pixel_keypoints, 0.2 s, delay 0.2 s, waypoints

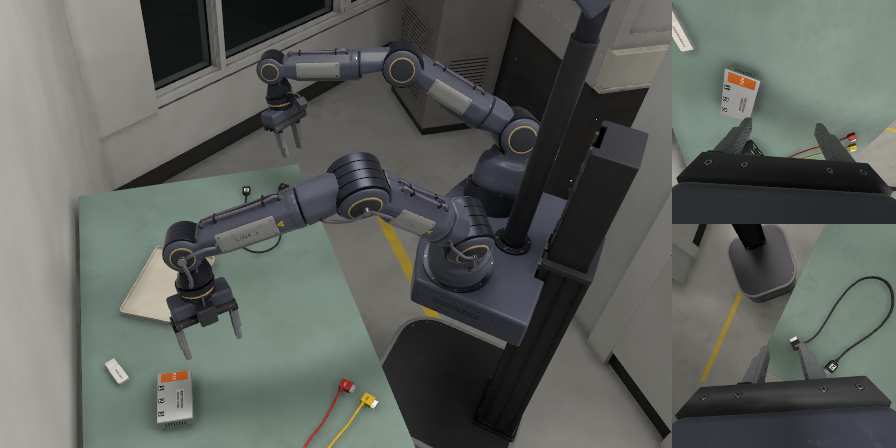R -115 -199 1610, 18 82 55, -67 51 -54, 42. L -234 223 1167, 10 83 54, 88 -33 33, 90. Camera 1109, 5 -72 -69

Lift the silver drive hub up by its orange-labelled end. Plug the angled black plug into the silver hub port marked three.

R438343504450392514437411510 L335597549373672517320690528
